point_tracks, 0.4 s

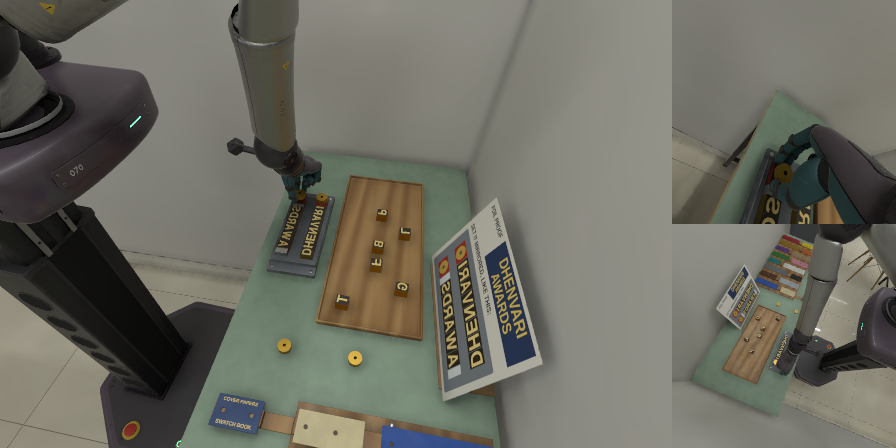R -93 -75 833, -2 69 73, 28 -69 66, 23, tips 15 27 124, 24 65 126, 6 66 126, -10 40 66, -22 39 60. Base. Camera 610, 1 -68 -73
0: (293.4, 150.1, 0.746)
1: (293.5, 197.6, 0.819)
2: (299.8, 186.2, 0.847)
3: (0.015, 0.027, 0.124)
4: (0.024, 0.065, 0.126)
5: (0.006, 0.066, 0.126)
6: (-0.010, 0.040, 0.066)
7: (-0.022, 0.039, 0.060)
base: (0.000, 0.000, 0.000)

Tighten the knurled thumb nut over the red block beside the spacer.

0: (295.5, 149.9, 0.743)
1: (298.3, 195.2, 0.822)
2: (300.4, 188.0, 0.840)
3: (0.015, 0.031, 0.124)
4: (0.024, 0.060, 0.125)
5: (0.007, 0.061, 0.124)
7: (-0.021, 0.040, 0.059)
